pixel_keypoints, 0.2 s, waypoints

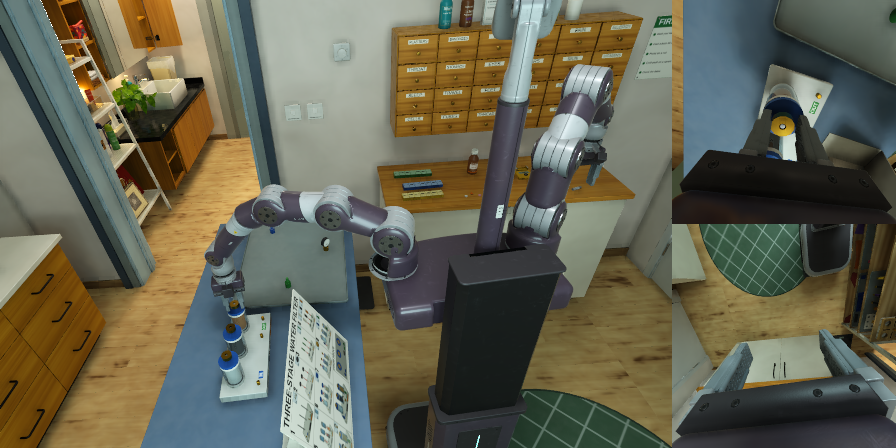R 758 -132 1262, 6 81 59, -99 11 -4, 94. L -332 265 1309, 7 81 59, 98 -18 12, 35. Base. Camera 1111, -6 -81 -59

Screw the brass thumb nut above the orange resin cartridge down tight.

R747385500 L390579500406612507391625493 B500500500
